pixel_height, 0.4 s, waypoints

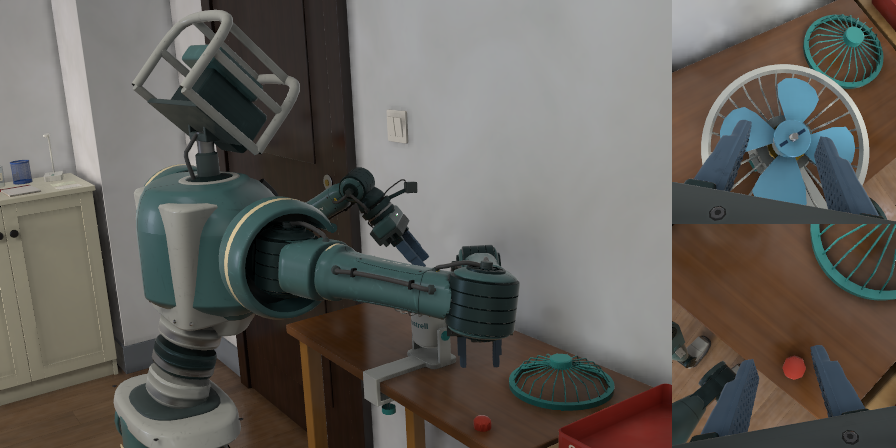R 216 595 1299, 4 95 31, 99 0 -13, 46. L 146 496 1597, 60 79 -13, -21 0 -98, 56. Base. Camera 717, -2 25 97, 100 7 0

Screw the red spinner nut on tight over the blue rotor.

R480385080474459499500 L385253210500475503500 B500500500
